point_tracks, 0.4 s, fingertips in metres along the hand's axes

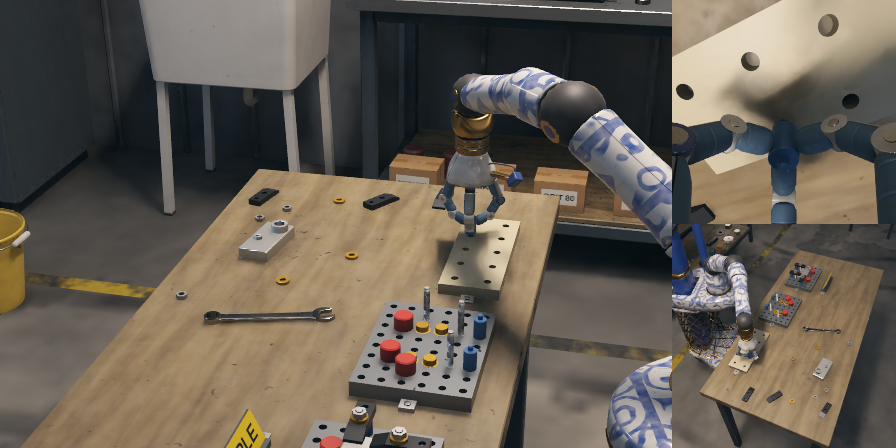R 245 3 2041, 3 90 44, -94 18 -30, 15, tips 0 -16 132, 14 8 132, -13 7 132. Base. Camera 944, -2 -90 -44
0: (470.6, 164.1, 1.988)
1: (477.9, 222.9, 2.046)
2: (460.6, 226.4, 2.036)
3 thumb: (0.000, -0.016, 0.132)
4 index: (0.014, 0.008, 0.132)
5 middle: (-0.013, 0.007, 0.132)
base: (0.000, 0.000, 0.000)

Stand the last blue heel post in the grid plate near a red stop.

0: (469.4, 139.7, 1.954)
1: (473.1, 201.0, 2.010)
2: (463.3, 203.2, 2.003)
3 thumb: (0.000, -0.010, 0.129)
4 index: (0.006, 0.002, 0.127)
5 middle: (-0.004, 0.003, 0.126)
